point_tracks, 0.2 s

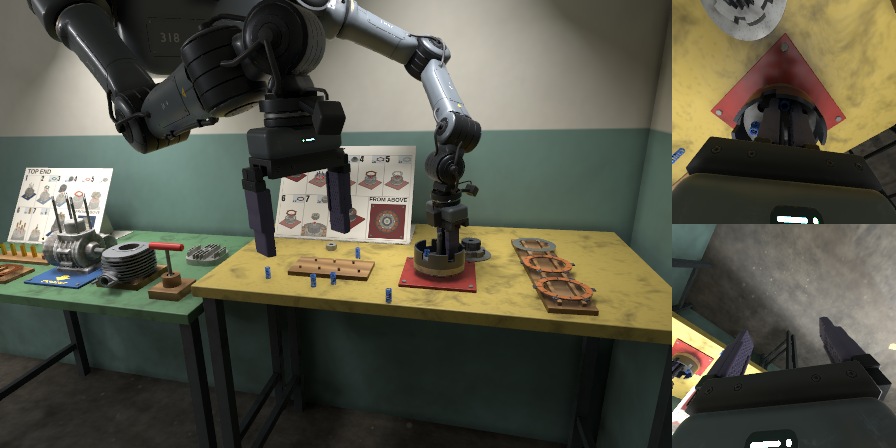R -36 10 505, 8 95 29, -79 23 -57, 94. L 269 67 1033, 13 94 33, 39 26 -88, 17. Base. Camera 431, -4 -96 -29
0: (293.2, 126.5, 0.470)
1: (341.8, 220.1, 0.537)
2: (260.7, 244.2, 0.472)
10: (445.3, 203.2, 0.993)
11: (452.6, 253.5, 1.016)
12: (443.0, 248.7, 1.049)
base: (0.000, 0.000, 0.000)

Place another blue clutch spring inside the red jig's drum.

10: (445.4, 195.4, 0.988)
11: (452.8, 246.1, 1.011)
12: (443.1, 241.4, 1.044)
